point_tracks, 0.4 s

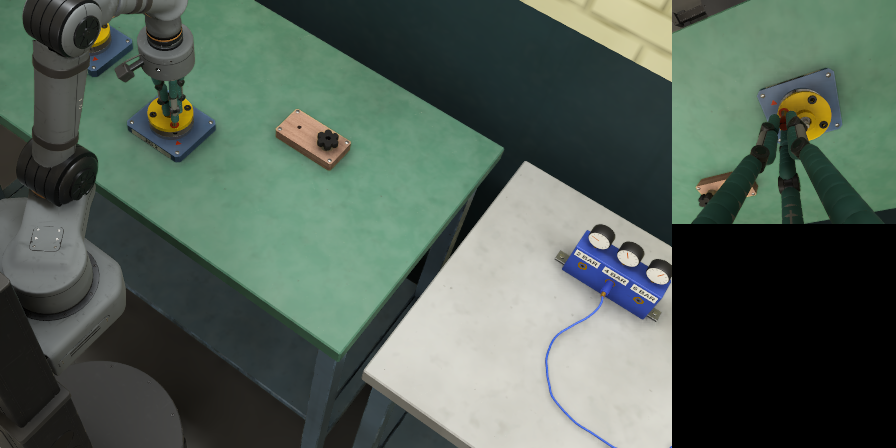R -324 -224 1677, -9 55 83, -98 -21 3, 12. Base. Camera 1401, 9 -55 -83
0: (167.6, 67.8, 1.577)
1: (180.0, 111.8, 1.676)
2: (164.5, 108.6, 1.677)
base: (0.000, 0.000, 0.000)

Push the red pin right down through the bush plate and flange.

0: (167.9, 71.9, 1.586)
1: (177.4, 114.8, 1.686)
2: (167.7, 112.8, 1.686)
